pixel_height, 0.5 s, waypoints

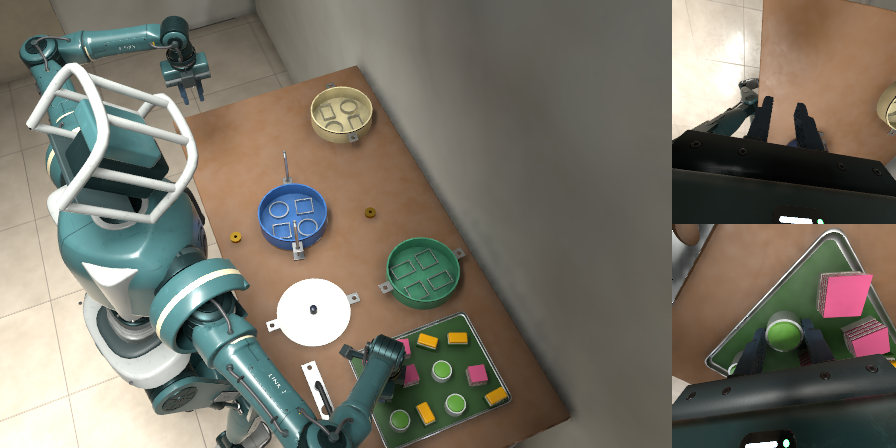R 86 1406 456, 1 100 1, 16 -1 99, 45. L -383 1208 1152, 0 100 0, 95 0 32, 28. Base. Camera 1435, -1 85 53, 100 1 0

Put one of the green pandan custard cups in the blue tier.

R381382045500499501496 L192096228500501501500 B499500500
